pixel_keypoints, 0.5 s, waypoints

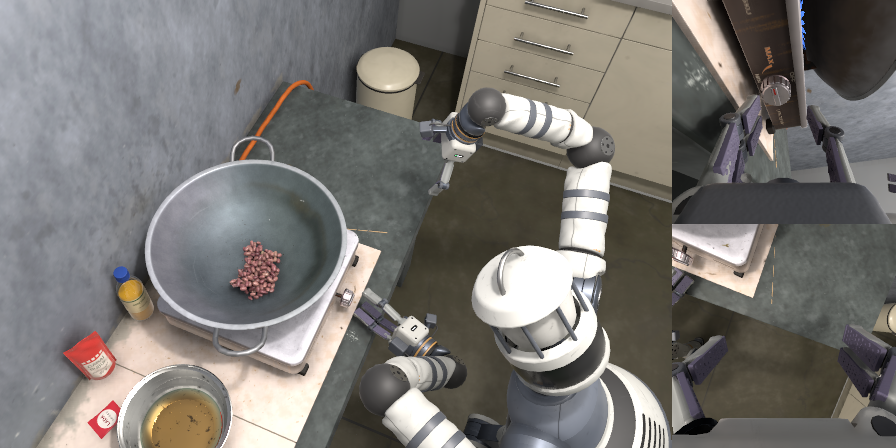R 205 -125 1329, -30 38 87, 4 -91 41, 120. L 71 179 1387, -73 -57 37, 13 -66 -74, 54. Camera 1304, 0 -56 -83

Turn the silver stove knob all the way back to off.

R620370500595457499593368501 L554664511515600508512625510
